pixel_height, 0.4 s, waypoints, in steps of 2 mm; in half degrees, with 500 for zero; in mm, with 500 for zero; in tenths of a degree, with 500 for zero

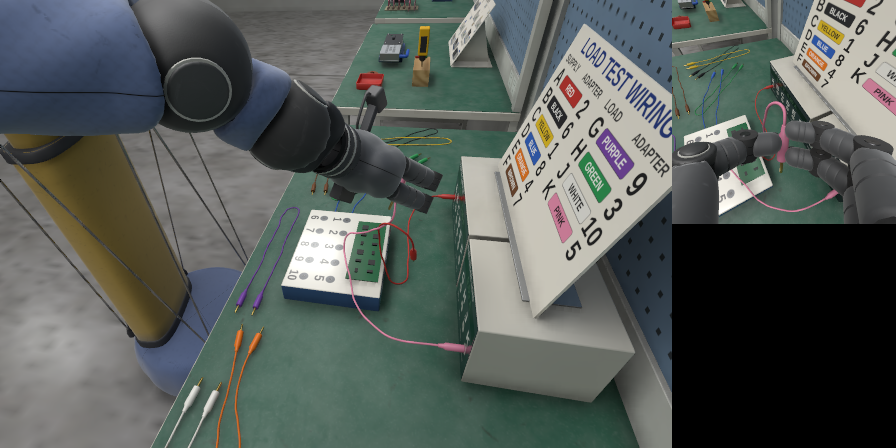R 81 315 457, 50 65 58, 76 -1 -65, 3, tips 0 -14 159, 15 10 160, -15 12 161. Base. Camera 1416, -3 65 76, 100 5 0

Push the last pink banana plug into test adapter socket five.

R398158559519554473497t500512493i500491495m500490495 B500500500
